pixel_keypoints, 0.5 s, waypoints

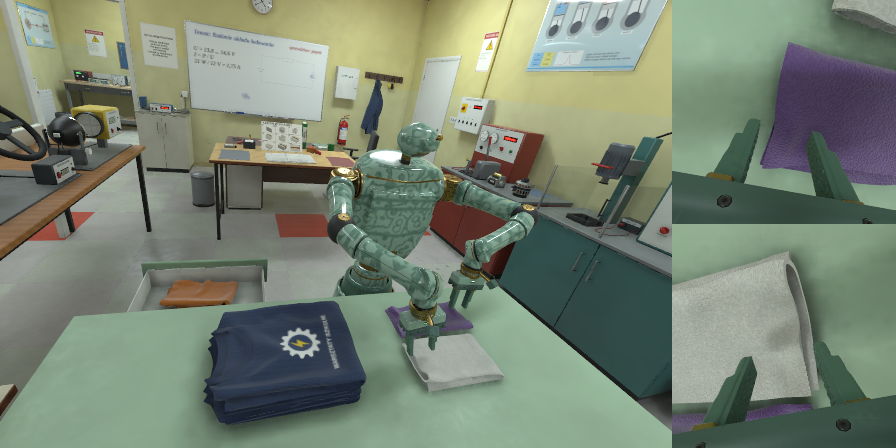R 236 343 831, 7 92 38, -97 16 -20, 55. L 431 283 1054, -18 93 32, -94 -7 -32, 46. Base. Camera 1459, 13 -90 -41

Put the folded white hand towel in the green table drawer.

R581645517591691516567701517 L629583512610626511625626511 B500500500
